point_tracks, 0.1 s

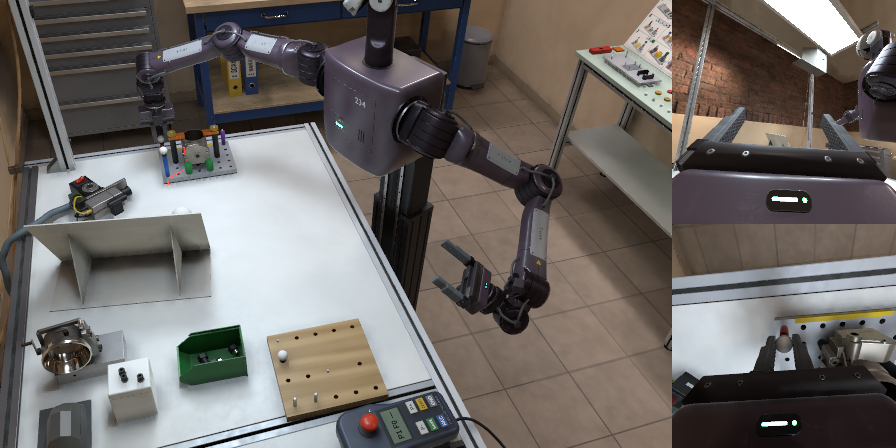R -599 -294 2151, -3 76 65, 95 -17 25, 23. L 237 86 1388, -77 -60 -21, 28 -62 73, 110. Base. Camera 1282, 3 -76 -65
0: (154.6, 106.2, 2.073)
1: (153.4, 138.0, 2.145)
2: (166.4, 136.3, 2.156)
10: (481.5, 293.1, 1.413)
11: (446.7, 242.8, 1.435)
12: (437.4, 282.1, 1.340)
base: (0.000, 0.000, 0.000)

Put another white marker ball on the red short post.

0: (155.0, 107.6, 2.076)
1: (155.5, 139.0, 2.150)
2: (165.1, 137.7, 2.158)
